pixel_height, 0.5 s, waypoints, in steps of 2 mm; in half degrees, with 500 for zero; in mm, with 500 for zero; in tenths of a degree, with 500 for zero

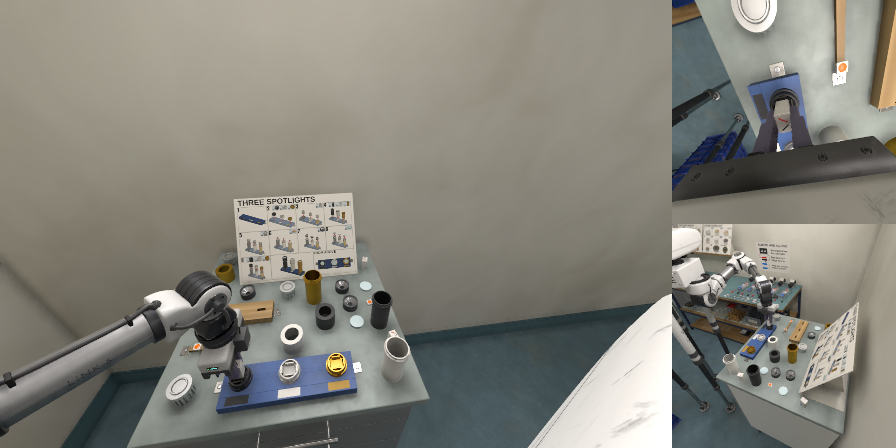R -218 513 257, 0 100 0, -13 0 99, 18. Base. Camera 1485, 0 51 86, 100 0 0

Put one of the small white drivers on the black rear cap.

R237369479500500500482 B500500500
